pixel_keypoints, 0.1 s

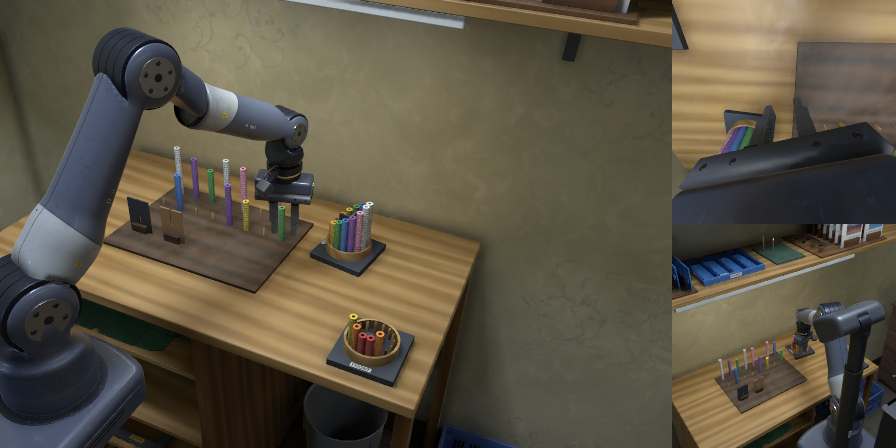R -107 7 1254, -5 84 55, -99 -10 5, 28. Base. Camera 831, 5 -83 -55

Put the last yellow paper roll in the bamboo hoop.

R436409530447486527425482530 B500500500
